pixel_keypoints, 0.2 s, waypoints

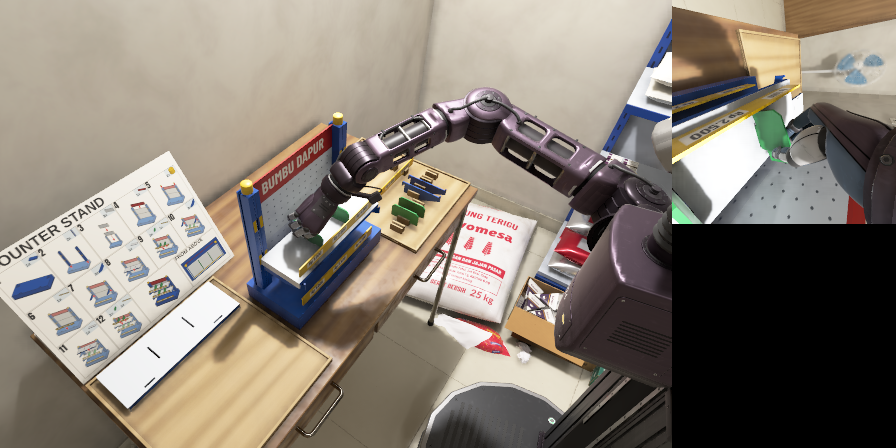R -71 10 948, -49 25 83, -43 76 -48, 0, tips 13 34 105, 18 46 105, 3 44 105, -11 41 103, -24 41 92. Base. Camera 873, 0 -70 -72

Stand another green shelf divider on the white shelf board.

R496478507469501503465511502t500511496i499494498m500498499r501498499l500501500 B500500500
